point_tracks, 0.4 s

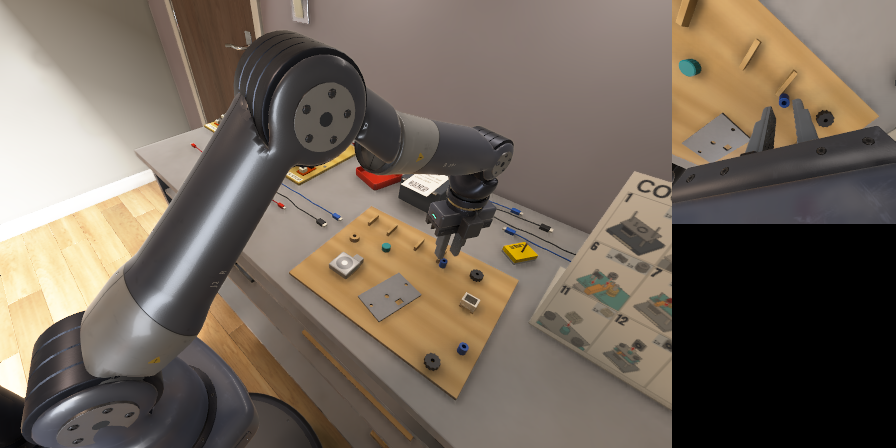R 231 55 634, 0 75 67, 97 -16 19, 25. Base. Camera 522, 0 -74 -67
0: (462.9, 204.0, 0.554)
1: (436.8, 251.5, 0.629)
2: (456.2, 247.6, 0.638)
base: (0.000, 0.000, 0.000)

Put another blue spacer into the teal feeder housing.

0: (459.0, 216.0, 0.570)
1: (434.3, 260.6, 0.647)
2: (453.2, 256.6, 0.655)
